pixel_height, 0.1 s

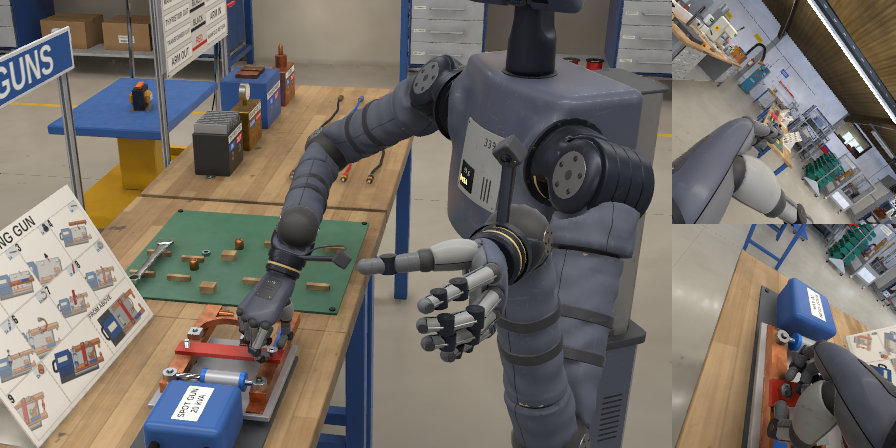R -112 819 1287, 0 100 1, -54 1 -84, 15, tips 17 26 106, 17 68 108, 7 44 74, -10 40 65, -22 39 59. L 52 371 691, -92 -4 -40, -40 11 91, 96, tips 15 12 123, 21 -106 124, 4 -106 125, -13 -107 122, -28 -104 102. Base. Camera 872, 0 41 91, 100 1 0

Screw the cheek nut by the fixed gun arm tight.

R271354054499457499501t500499500i500500500m500500500r500500500l500500500 L398287501 B500500500
